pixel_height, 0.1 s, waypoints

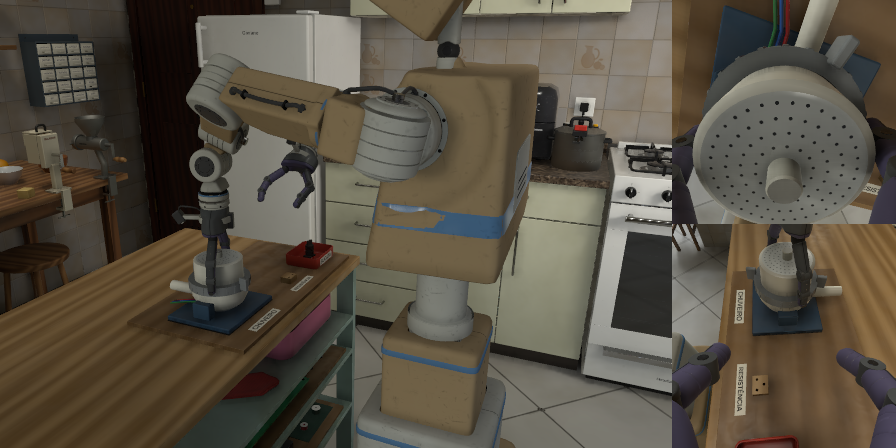R -131 362 1255, -39 61 -68, -87 0 50, 84, tips 0 -51 146, 0 50 146. L -241 469 1067, 0 100 0, 4 0 100, 119, tips 0 68 147, 0 -67 147. Base. Camera 562, 0 32 95, 100 0 0

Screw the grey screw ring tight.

R279198200500500500501t500500500i500501500 L219273094500583501486t500470503i500545501 B500500500
